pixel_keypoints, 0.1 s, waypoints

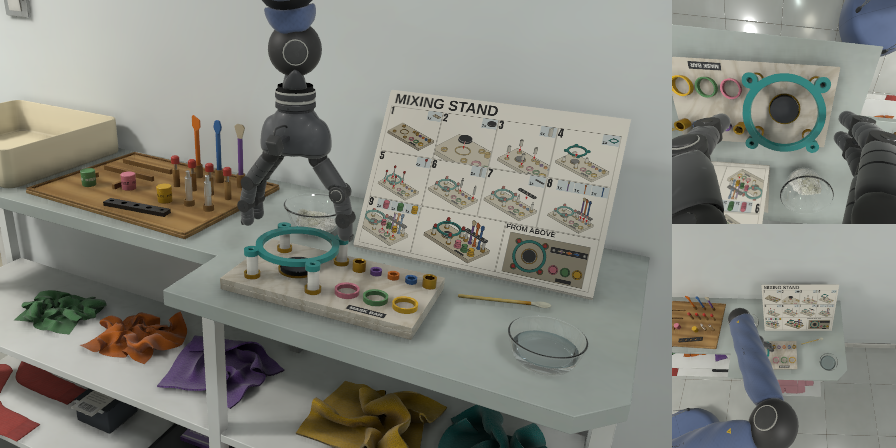R -61 -8 1038, -1 92 39, -91 -17 38, 143, tips 0 -84 177, 15 82 178, -15 82 178. Base. Camera 518, 3 -92 -40

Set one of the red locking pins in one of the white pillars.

R457379509502501510416476508t500504500i500496500m500496500 B500500500
